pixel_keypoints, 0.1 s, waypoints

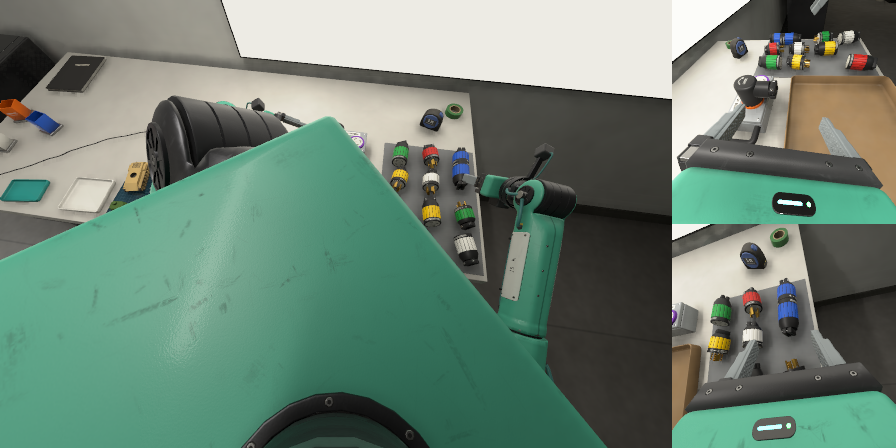R 398 -117 671, -1 -34 94, 99 15 6, 78. L -101 -233 730, 89 17 42, -10 98 -19, 110. Camera 694, 0 -41 -91

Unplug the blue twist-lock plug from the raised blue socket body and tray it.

R655421595616419595649428579 L424361500462412500468351500
